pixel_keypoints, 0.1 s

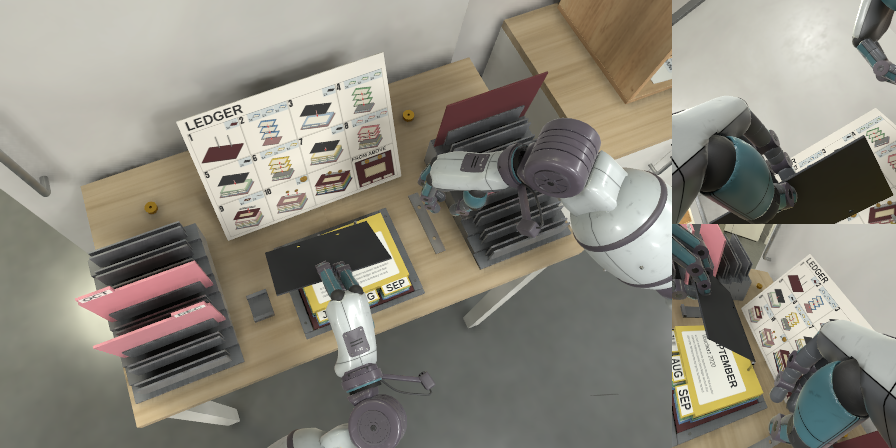R 196 -35 947, 1 37 93, -90 -41 18, 13, tips 21 41 153, 34 74 155, 9 74 154. L -2 90 930, -29 -53 80, 20 78 59, 0, tips 21 -49 153, 30 -66 152, 5 -68 153. Base. Camera 1114, -1 -38 -93

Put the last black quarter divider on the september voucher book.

R623419499617471499603462498t500500500i500500500m500499500 L535671540511595523510584521t503476491i499516493m502508496 B500500500
